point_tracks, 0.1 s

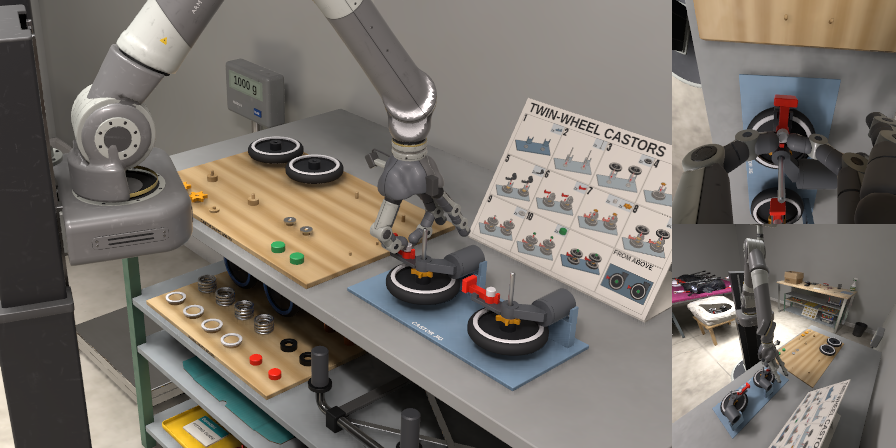R 129 36 1748, 2 88 47, 77 -31 55, 9, tips 0 -18 158, 30 110 168, 0 14 160, -30 111 168. Base. Camera 907, 0 -90 -44
0: (408.1, 182.5, 1.693)
1: (401.6, 246.0, 1.741)
2: (413.3, 240.8, 1.756)
3: (0.000, -0.018, 0.158)
4: (0.030, 0.110, 0.168)
5: (0.000, 0.014, 0.160)
6: (-0.030, 0.111, 0.168)
base: (0.000, 0.000, 0.000)

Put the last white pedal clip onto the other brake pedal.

0: (405.3, 180.8, 1.697)
1: (401.2, 245.3, 1.741)
2: (412.6, 240.4, 1.756)
3: (0.000, -0.019, 0.158)
4: (0.030, 0.110, 0.167)
5: (0.000, 0.013, 0.160)
base: (0.000, 0.000, -0.001)
